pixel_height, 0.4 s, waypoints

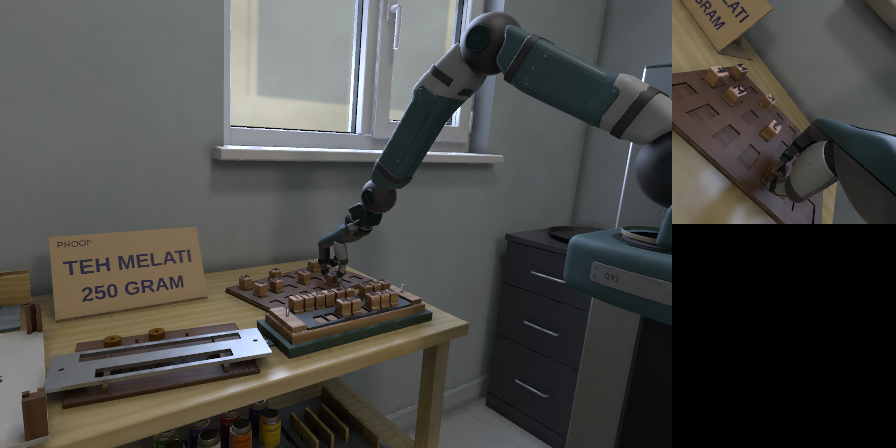R 9 330 1000, 3 100 3, -74 0 67, 9, tips 15 29 125, 15 63 126, 6 44 74. Base. Camera 365, 1 20 98, 100 -5 0

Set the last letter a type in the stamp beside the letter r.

R331274038500500500491t501510497i502489497m500500495 B500500500
